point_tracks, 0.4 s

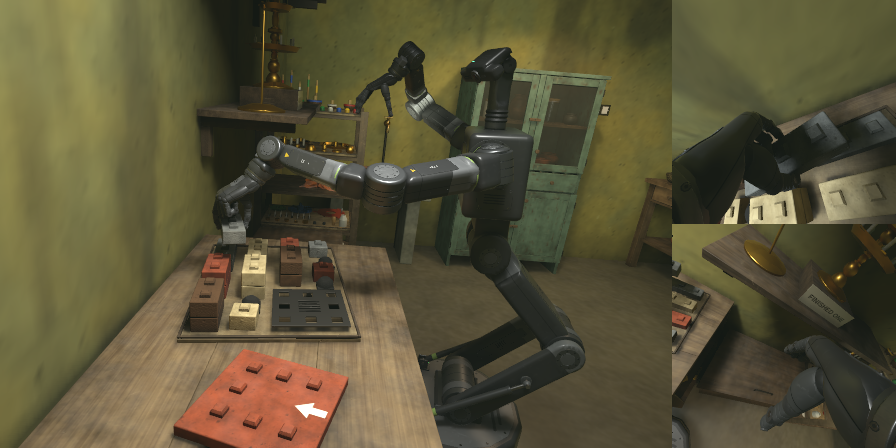R 136 -397 1524, -8 95 31, -97 -14 19, 96, tips 15 -12 123, 21 106 124, 4 106 125, -13 107 122, -28 104 102. L -277 1 1138, -8 95 31, 95 -2 32, 35, tips 15 -12 125, 16 -79 126, 6 -44 64, -9 -41 57, -21 -41 52. Base. Camera 1324, 8 -95 -31
0: (376.9, 75.2, 1.486)
1: (389.6, 112.4, 1.513)
2: (357.2, 109.4, 1.535)
3: (0.015, -0.012, 0.123)
4: (0.021, 0.106, 0.124)
5: (0.004, 0.106, 0.125)
6: (-0.013, 0.107, 0.122)
7: (-0.028, 0.104, 0.102)
10: (230.6, 178.8, 1.101)
11: (240.9, 223.0, 1.147)
12: (219.8, 223.6, 1.130)
13: (0.015, -0.012, 0.125)
14: (0.016, -0.079, 0.126)
15: (0.006, -0.044, 0.064)
16: (-0.009, -0.041, 0.057)
17: (-0.021, -0.041, 0.052)
base: (0.000, 0.000, 0.000)

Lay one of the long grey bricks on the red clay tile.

0: (377.0, 75.2, 1.486)
1: (389.6, 112.5, 1.512)
2: (357.2, 109.4, 1.534)
10: (238.9, 183.0, 1.008)
11: (246.5, 230.3, 1.055)
12: (230.8, 232.0, 1.036)
13: (0.018, -0.045, 0.117)
14: (0.019, -0.047, 0.118)
15: (0.006, -0.045, 0.063)
16: (-0.010, -0.042, 0.057)
17: (-0.021, -0.042, 0.051)
